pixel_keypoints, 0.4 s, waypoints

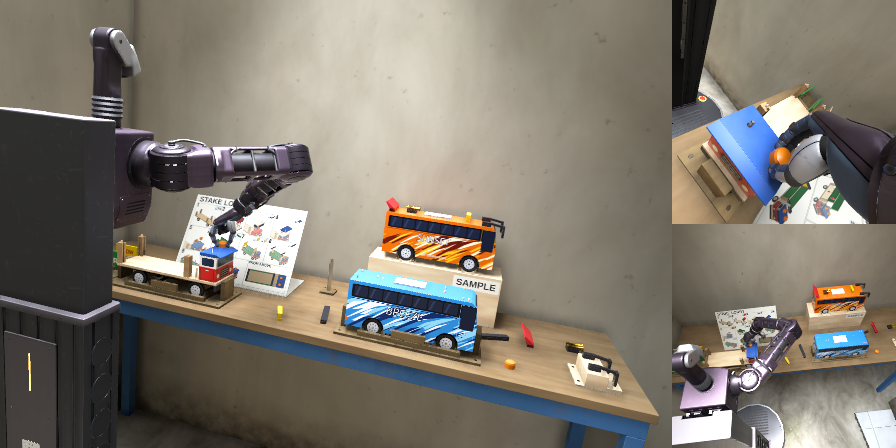R -352 61 1529, -10 97 20, -100 -10 1, 18, tips 13 24 104, 20 54 105, 5 56 105, -8 34 49, -18 34 43. Base. Camera 1358, 11 -97 -20

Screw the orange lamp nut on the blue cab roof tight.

R389471501389529496385527505t500510497i499495498m500494498r500501499l500501499 B500500500
